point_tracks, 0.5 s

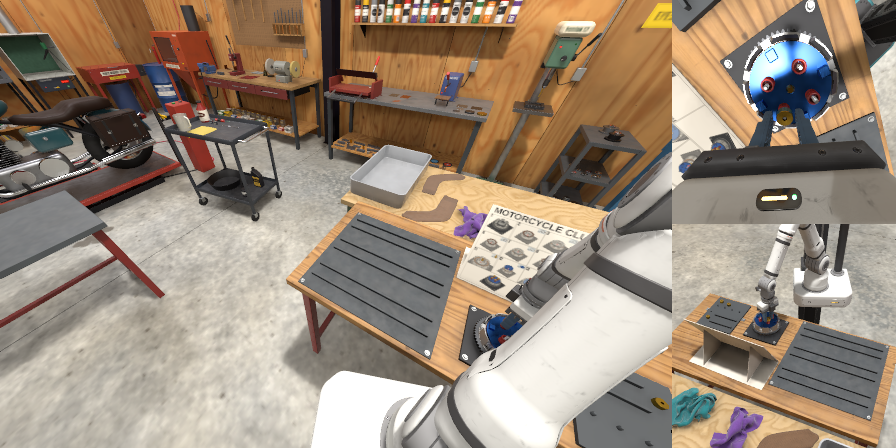R 492 271 632, 1 74 67, -84 37 -40, 31. Base. Camera 1584, 0 -74 -68
0: (534.4, 297.1, 0.551)
1: (514.0, 314.4, 0.642)
2: (504.4, 324.3, 0.621)
base: (0.000, 0.000, 0.000)

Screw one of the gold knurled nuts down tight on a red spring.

0: (534.5, 297.3, 0.551)
1: (507.6, 315.8, 0.639)
2: (510.8, 322.9, 0.624)
